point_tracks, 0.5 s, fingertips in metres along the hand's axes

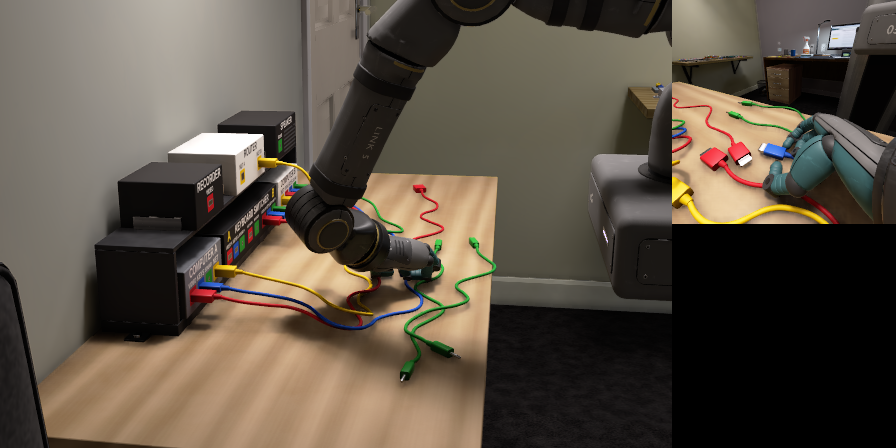R 89 70 1226, 1 47 88, 100 -1 -1, 14, tips 15 20 90, 15 55 92, 5 38 63. Base. Camera 1165, -1 -96 -28
0: (407.6, 233.7, 1.120)
1: (389.8, 275.6, 1.226)
2: (415.2, 275.3, 1.226)
3 thumb: (0.015, 0.020, 0.090)
4 index: (0.015, 0.055, 0.092)
5 middle: (0.005, 0.038, 0.063)
base: (0.000, 0.000, 0.000)

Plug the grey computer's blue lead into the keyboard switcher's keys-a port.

0: (407.3, 236.0, 1.120)
1: (392.1, 277.4, 1.226)
2: (412.3, 277.2, 1.226)
3 thumb: (0.014, 0.026, 0.090)
4 index: (0.014, 0.054, 0.092)
5 middle: (0.005, 0.037, 0.062)
